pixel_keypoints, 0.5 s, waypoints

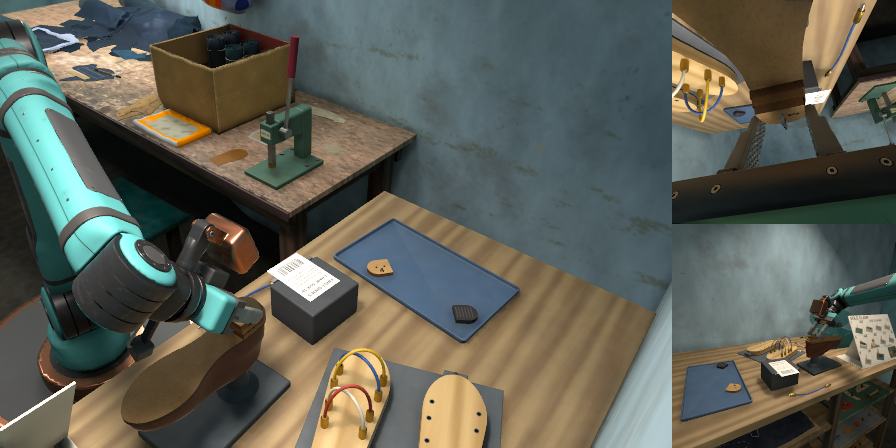R -140 120 792, 39 25 89, -81 -36 46, 46. Camera 743, 3 -81 -59

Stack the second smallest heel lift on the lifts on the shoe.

R351605500424642495382605505
